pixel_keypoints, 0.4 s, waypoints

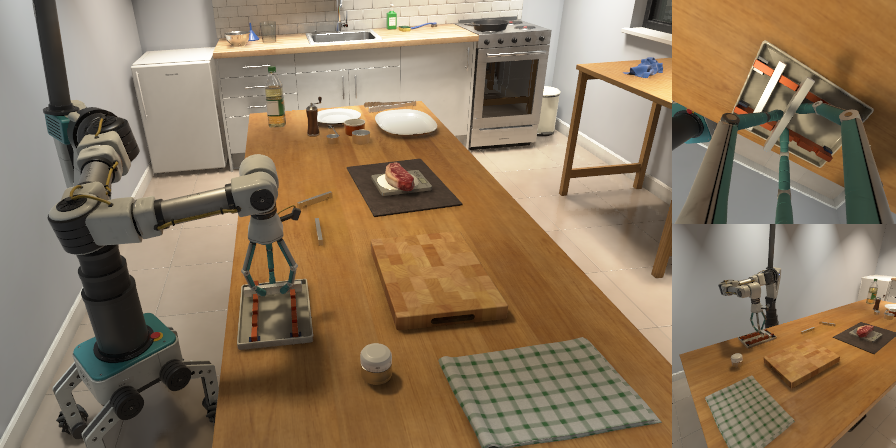R -149 148 1271, 4 85 53, 11 53 -84, 25, tips 0 -7 199, 22 13 199, -21 13 200. Base. Camera 783, -4 -88 -47

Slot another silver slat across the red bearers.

R433544514438601505437613515t500516494i494488497m505488497 B500500500
